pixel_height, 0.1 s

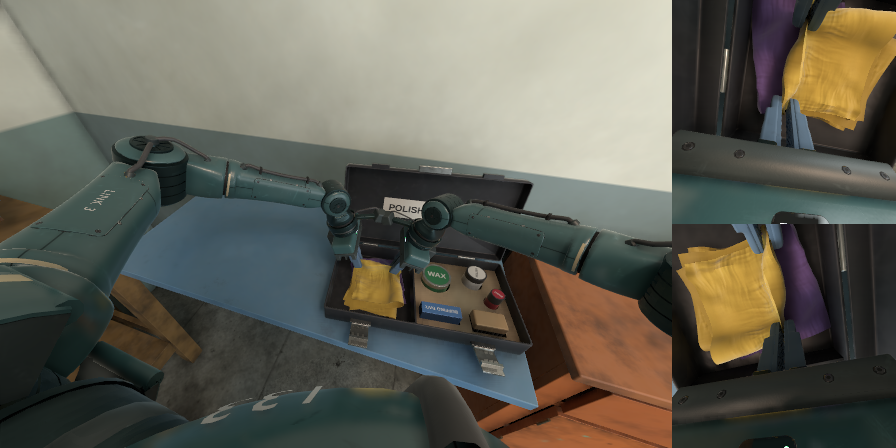R 150 487 387, -27 96 11, 20 -6 98, 4. L 57 487 409, 30 95 -1, -20 6 -98, 7. Base. Head 20 41. Camera 534, 0 66 75, 100 0 0

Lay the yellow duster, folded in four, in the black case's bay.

R393267039501501500502 L357260039501499501499 B500500500 E499500
